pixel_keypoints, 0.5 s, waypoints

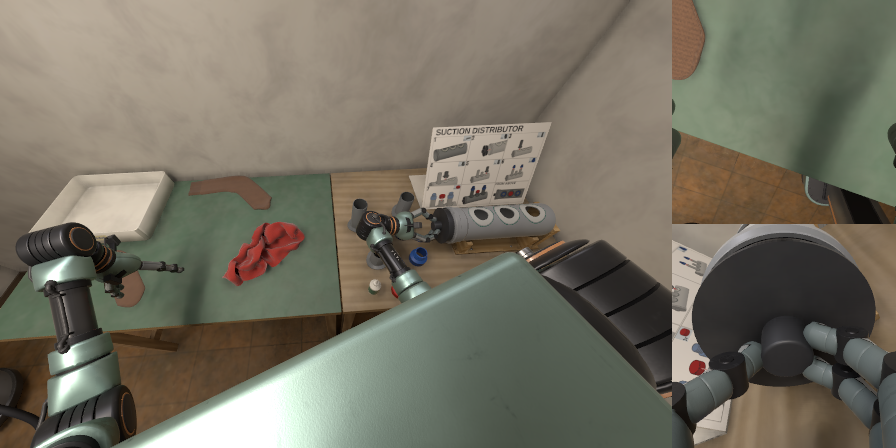R 324 5 747, 95 0 31, 3 100 -8, 21, tips 0 -19 144, 12 20 146, -12 18 146. L -511 153 612, -4 49 87, 91 -34 23, 126, tips 0 75 145, 12 -74 147, -12 -74 147. Base. Head -24 56. Camera 714, 0 -55 -83

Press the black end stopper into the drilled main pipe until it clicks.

R569501499599495499600506500t500528486i500475489m500478491 L277560500 B500500500
